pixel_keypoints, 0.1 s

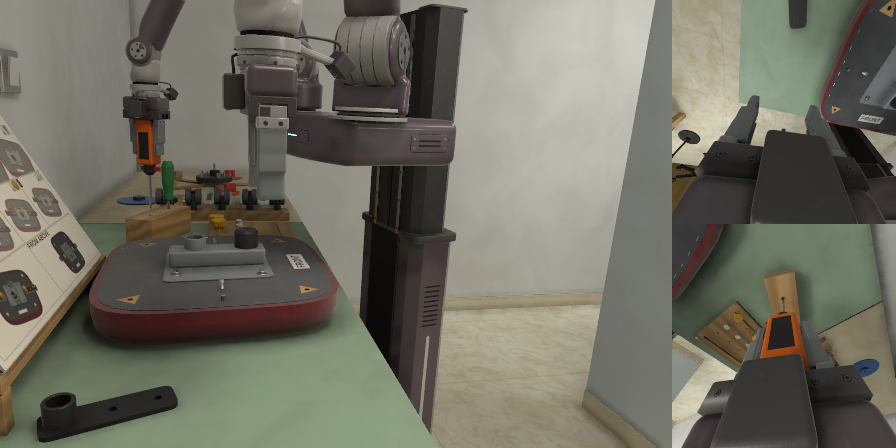R -452 -180 1205, -5 97 25, -98 -10 20, 46. L -79 -47 560, -5 97 23, -27 -24 93, 68. Base. Camera 1156, 4 -97 -23

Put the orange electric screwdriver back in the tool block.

R311317501323394502302392500 L431270500424427500435446500 B500500500
